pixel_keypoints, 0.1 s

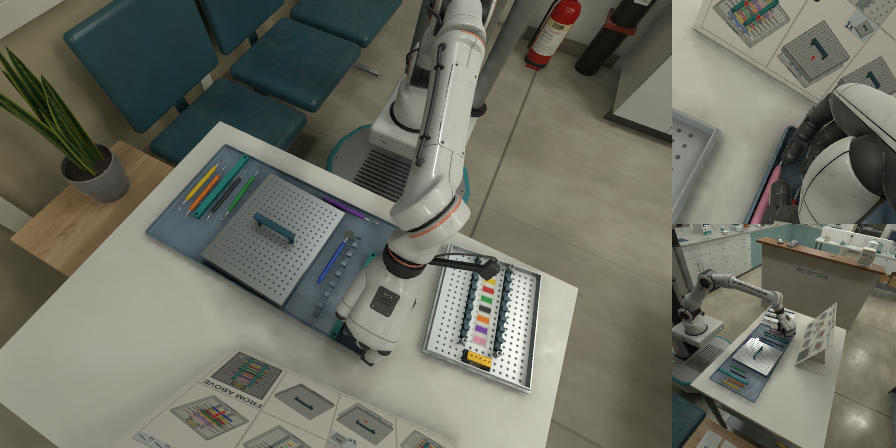R 86 193 663, 3 35 94, -49 82 -29, 9, tips 24 45 154, 25 88 156, 9 62 105, -14 57 93, -31 56 85. Base. Camera 682, 4 -47 -88

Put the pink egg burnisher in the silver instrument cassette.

R552640501547640499541657502t500500500i500500500m500500500r500500500l500500500
